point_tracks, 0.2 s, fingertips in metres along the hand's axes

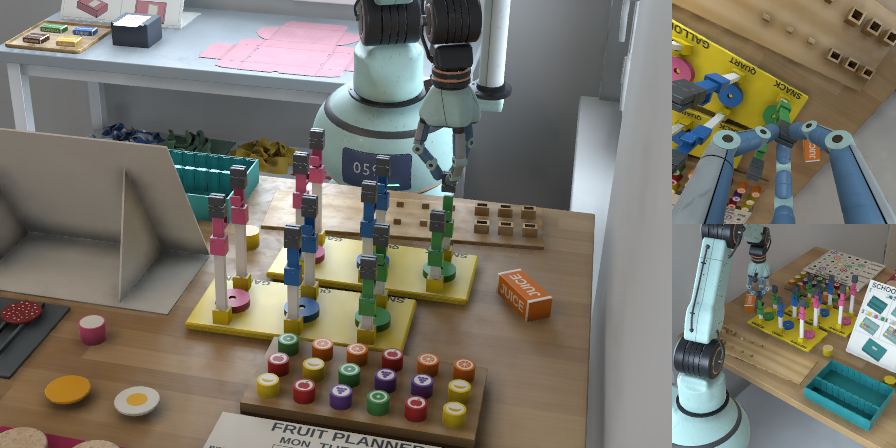R 180 -82 1650, 2 89 45, 97 10 -24, 13, tips 0 -15 145, 14 7 146, -12 6 145. Base. Camera 862, 1 -89 -46
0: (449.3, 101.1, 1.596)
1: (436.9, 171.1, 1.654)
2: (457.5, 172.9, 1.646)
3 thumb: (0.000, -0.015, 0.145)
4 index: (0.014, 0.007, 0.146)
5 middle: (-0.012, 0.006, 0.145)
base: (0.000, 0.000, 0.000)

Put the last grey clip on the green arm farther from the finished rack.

0: (448.8, 106.0, 1.601)
1: (440.5, 176.0, 1.657)
2: (452.8, 177.1, 1.652)
3 thumb: (0.000, -0.008, 0.142)
4 index: (0.003, 0.002, 0.140)
5 middle: (-0.001, 0.001, 0.139)
